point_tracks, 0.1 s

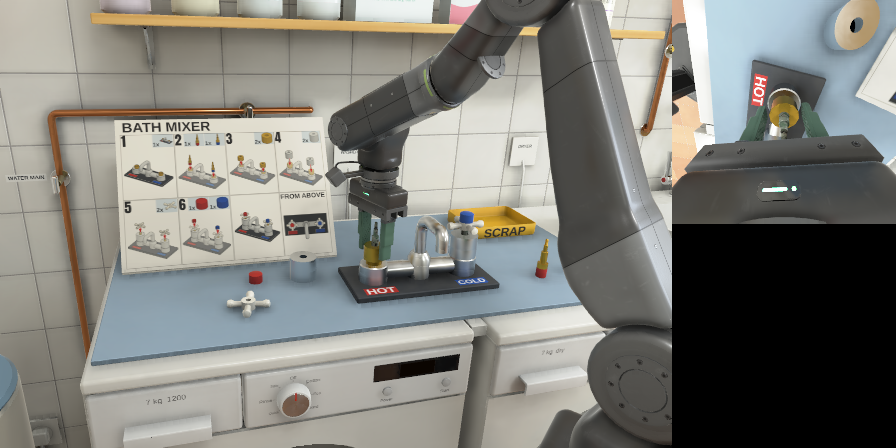R 70 43 974, -3 93 36, -56 -31 77, 49. Base. Camera 471, 3 -93 -36
0: (377.1, 183.4, 0.931)
1: (385.5, 253.2, 0.948)
2: (362.1, 240.1, 1.001)
base: (0.000, 0.000, 0.000)

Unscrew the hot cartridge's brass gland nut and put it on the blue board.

0: (377.3, 183.1, 0.931)
1: (377.1, 248.1, 0.967)
2: (370.4, 244.3, 0.982)
